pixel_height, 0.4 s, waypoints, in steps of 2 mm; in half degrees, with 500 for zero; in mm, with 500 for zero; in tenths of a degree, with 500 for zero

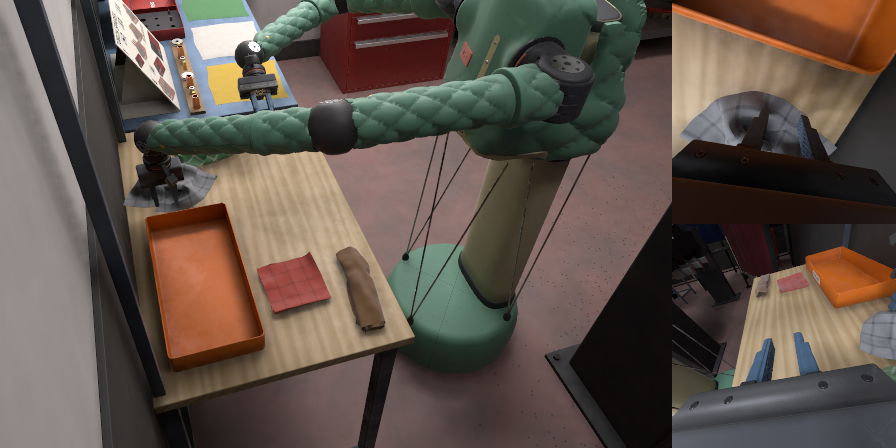R -152 1006 1405, 29 38 -88, -95 0 -31, 28. L -406 1125 1160, 0 100 0, -93 0 -38, 40. Base. Camera 2011, 4 72 70, 100 -5 0

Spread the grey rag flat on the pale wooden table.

R264113503 L168202438500528501500 B500500500
